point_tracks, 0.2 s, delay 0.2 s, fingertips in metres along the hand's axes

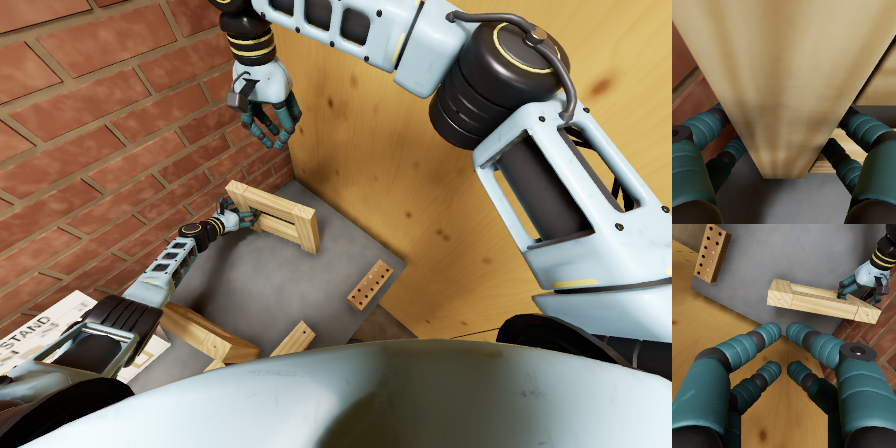R -112 -167 441, 0 51 86, -98 -18 11, 3, tips 19 -10 132, 19 9 131, -19 10 131, -19 -10 132. L -320 -54 834, 34 -43 84, 92 34 -20, 64, tips 19 39 131, 19 -41 131, -19 -40 131, -19 40 131. Base. Camera 1597, 0 -51 -86
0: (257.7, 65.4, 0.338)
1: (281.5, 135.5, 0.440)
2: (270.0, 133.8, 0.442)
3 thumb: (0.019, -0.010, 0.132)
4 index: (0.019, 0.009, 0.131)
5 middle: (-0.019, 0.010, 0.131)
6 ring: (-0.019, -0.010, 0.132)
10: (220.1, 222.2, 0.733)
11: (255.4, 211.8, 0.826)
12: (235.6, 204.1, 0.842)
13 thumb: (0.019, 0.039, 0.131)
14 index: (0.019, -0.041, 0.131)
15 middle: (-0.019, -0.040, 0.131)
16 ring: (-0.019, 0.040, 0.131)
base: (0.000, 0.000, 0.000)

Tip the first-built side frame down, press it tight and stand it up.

0: (257.3, 65.5, 0.338)
1: (281.2, 135.7, 0.439)
2: (269.6, 133.9, 0.442)
10: (221.1, 222.0, 0.736)
11: (253.6, 210.7, 0.831)
12: (238.7, 205.0, 0.843)
13 thumb: (0.019, 0.019, 0.127)
14 index: (0.019, -0.011, 0.123)
15 middle: (-0.019, -0.010, 0.123)
16 ring: (-0.019, 0.010, 0.123)
